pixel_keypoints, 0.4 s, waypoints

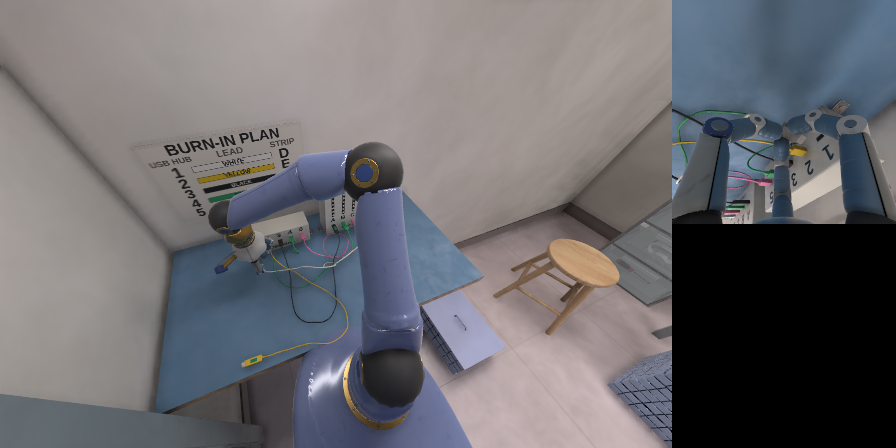R -239 112 702, -2 50 87, -37 -81 46, 11, tips 0 -11 130, 14 5 133, -14 5 132. Base. Camera 1419, 0 -69 -73

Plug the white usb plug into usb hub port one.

R411523532424551532422543524t500500500i492499496m508499496
